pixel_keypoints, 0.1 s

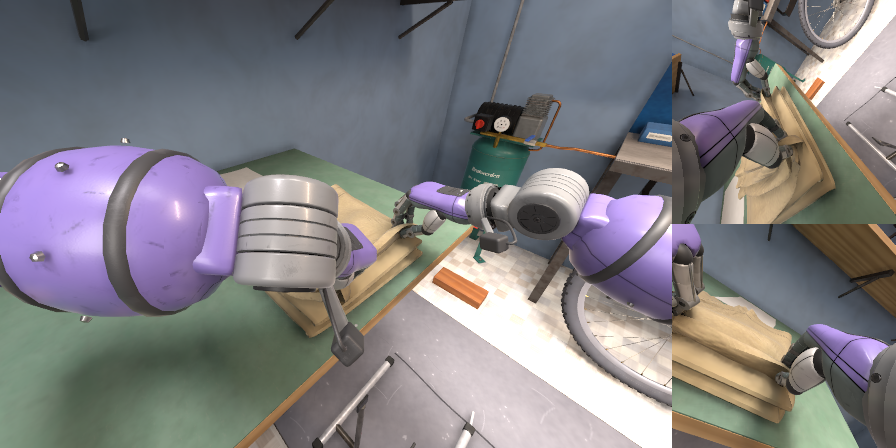R 127 12 501, -30 57 77, -57 -75 33, 2, tips 17 43 122, 20 61 126, 5 59 126, -12 53 122. L -5 87 391, -29 56 77, -72 40 -57, 0, tips 19 -46 122, 21 -61 127, 4 -53 125, -13 -50 122. Base. Head -8 35. Camera 352, 0 -82 -57

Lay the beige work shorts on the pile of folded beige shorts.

R604437501571512497566502495t502523489i500479492m499489495r500499499 L523518499492594492501583493t499486493i498518493m501504498r500497500 B500500500
